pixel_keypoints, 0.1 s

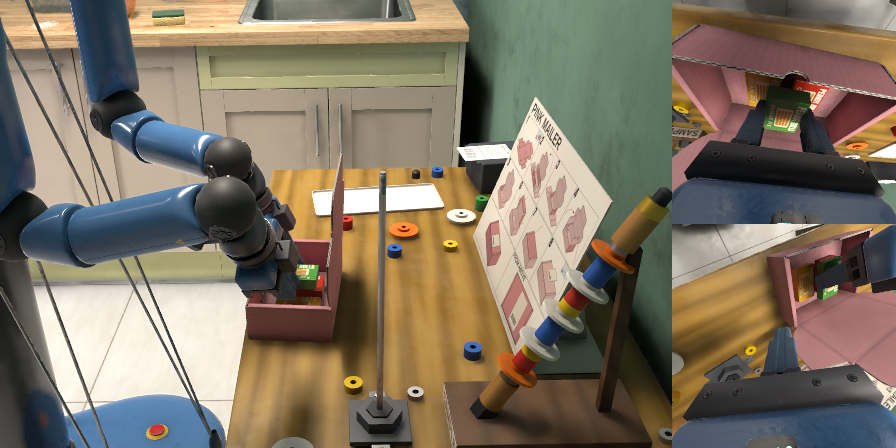R -75 96 1114, 26 52 81, 7 -85 52, 0. L -73 81 1302, 43 81 40, 9 -47 88, 48. Base. Camera 753, -2 -88 -48

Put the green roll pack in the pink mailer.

R419537500447607500449588500 L428502509463572506457601510
